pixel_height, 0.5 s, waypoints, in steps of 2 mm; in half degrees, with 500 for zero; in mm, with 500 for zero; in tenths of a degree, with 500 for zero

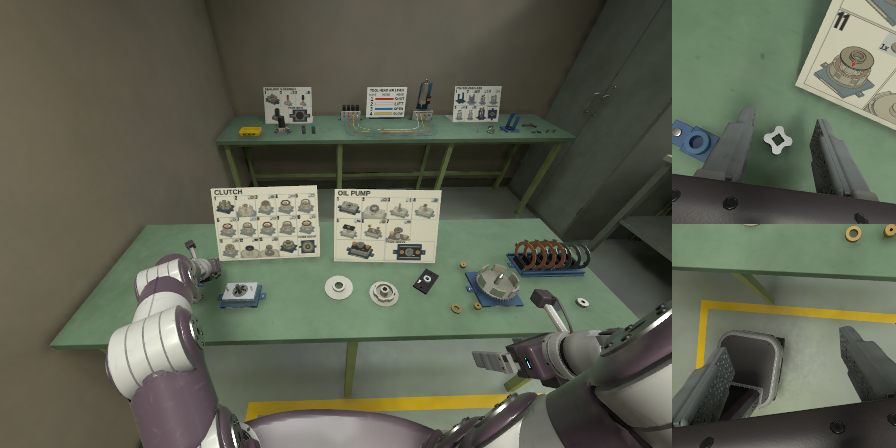R 335 530 211, -17 90 40, 96 5 28, 94. L -472 749 609, -22 71 67, 95 -1 32, 50. Base. Camera 1665, 0 66 75, 100 0 0

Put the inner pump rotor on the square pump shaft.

R500351567 L211266454501499501497 B500500500
